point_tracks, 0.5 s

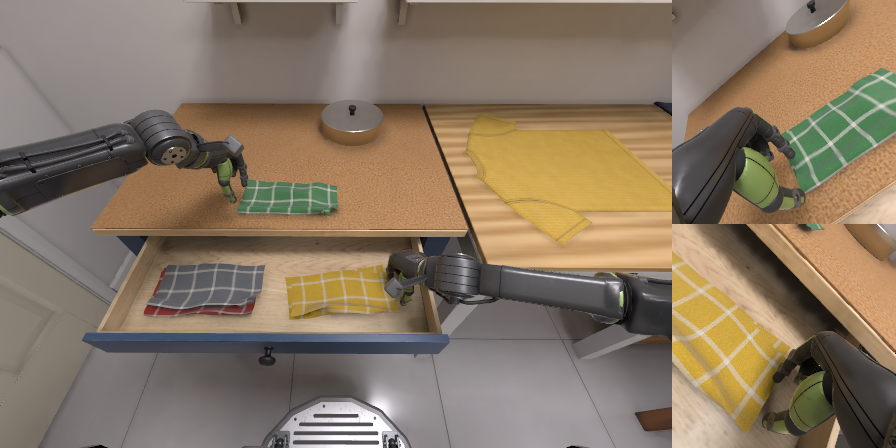R 141 146 664, -7 68 73, -29 -71 64, 29, tips 13 6 125, 21 55 125, 7 44 74, -10 40 66, -22 39 60. L -221 -91 640, 9 62 78, -13 78 -61, 29, tips 13 -6 124, 21 -56 126, 7 -44 74, -10 -40 66, -22 -39 60. Base. Head 0 50. Camera 1307, 0 -64 -77
0: (407.2, 254.1, 0.576)
1: (398.9, 293.4, 0.648)
2: (390.1, 275.9, 0.679)
3: (0.013, 0.006, 0.125)
4: (0.021, 0.055, 0.125)
5: (0.007, 0.044, 0.074)
6: (-0.010, 0.040, 0.066)
7: (-0.022, 0.039, 0.060)
10: (216.9, 138.7, 0.547)
11: (235.0, 191.0, 0.625)
12: (242.4, 176.2, 0.655)
13: (0.013, -0.006, 0.124)
14: (0.021, -0.056, 0.126)
15: (0.007, -0.044, 0.074)
16: (-0.010, -0.040, 0.066)
17: (-0.022, -0.039, 0.060)
base: (0.000, 0.000, 0.000)
head: (0.001, 0.873)

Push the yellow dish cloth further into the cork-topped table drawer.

0: (409.5, 261.6, 0.566)
1: (400.8, 301.0, 0.637)
2: (391.7, 282.6, 0.669)
3: (0.013, 0.005, 0.124)
5: (0.007, 0.044, 0.075)
7: (-0.021, 0.039, 0.059)
10: (217.0, 138.7, 0.547)
11: (235.0, 191.1, 0.625)
12: (242.4, 176.1, 0.656)
13: (0.012, -0.005, 0.124)
15: (0.007, -0.044, 0.075)
17: (-0.021, -0.039, 0.060)
